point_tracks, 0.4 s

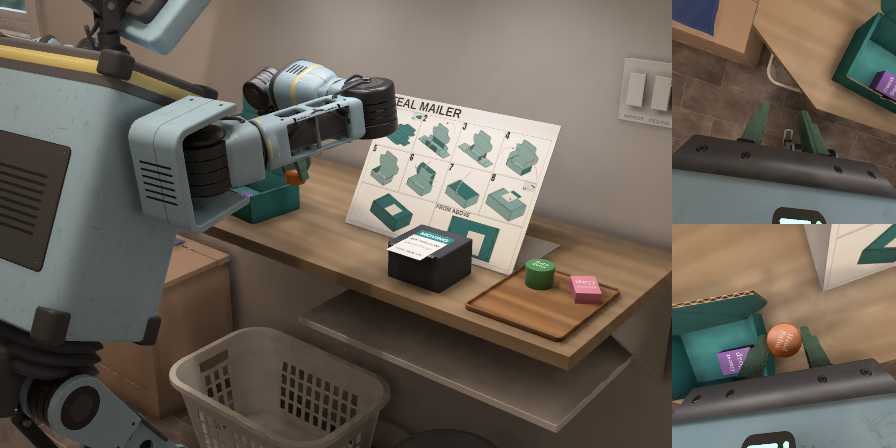R -88 -113 1899, 27 78 56, 66 27 -70, 45. L -486 -199 2007, 22 75 62, 82 20 -54, 41. Base. Camera 738, -2 -92 -38
0: (277.6, 124.3, 1.831)
1: (285.1, 167.6, 1.921)
2: (303.9, 174.6, 1.876)
10: (103.3, 92.1, 1.933)
11: (132.4, 138.4, 1.991)
12: (114.3, 134.4, 2.024)
base: (0.000, 0.000, 0.000)

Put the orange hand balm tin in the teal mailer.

0: (252.2, 119.6, 1.900)
1: (260.8, 161.5, 1.990)
2: (277.8, 167.9, 1.947)
10: (103.2, 92.1, 1.933)
11: (132.4, 138.3, 1.991)
12: (114.3, 134.4, 2.024)
